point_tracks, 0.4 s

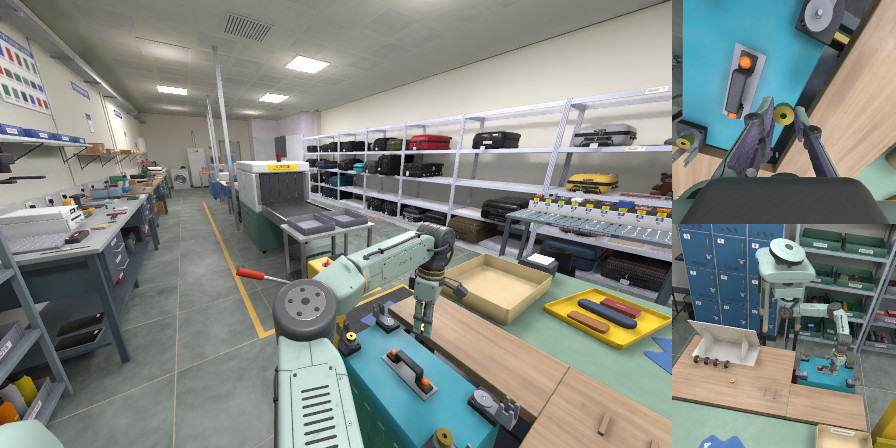R 238 270 614, 1 96 28, 57 -23 79, 25. Base. Head 37 17. Camera 535, 0 -96 -29
0: (428.0, 283.8, 0.580)
1: (420.9, 328.2, 0.596)
2: (425.3, 318.6, 0.631)
base: (0.000, 0.000, 0.000)
head: (0.650, 0.293)

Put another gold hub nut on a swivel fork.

0: (397.8, 270.3, 0.657)
1: (393.7, 309.2, 0.676)
2: (395.6, 302.4, 0.707)
